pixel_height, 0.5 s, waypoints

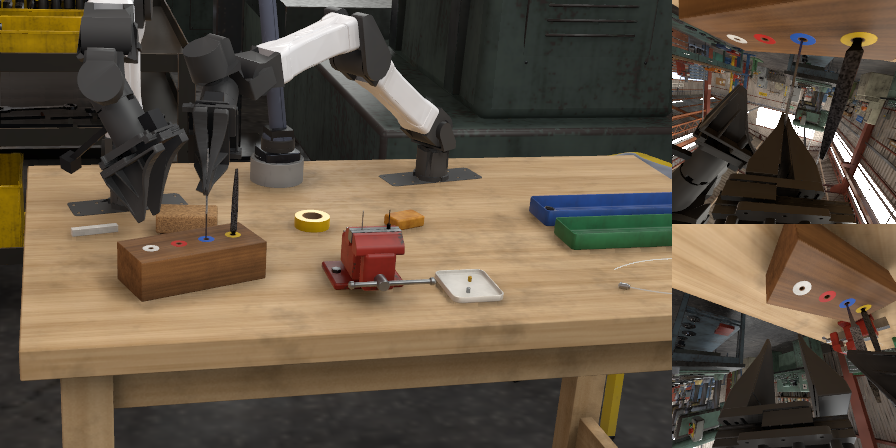R -234 548 1461, 53 81 -26, 39 4 92, 36. L -156 534 1530, -1 31 -95, 100 1 -1, 1. Camera 678, 2 35 94, 100 -6 0

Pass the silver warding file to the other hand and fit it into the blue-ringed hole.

R145209130500500498500 L205199125500500500499
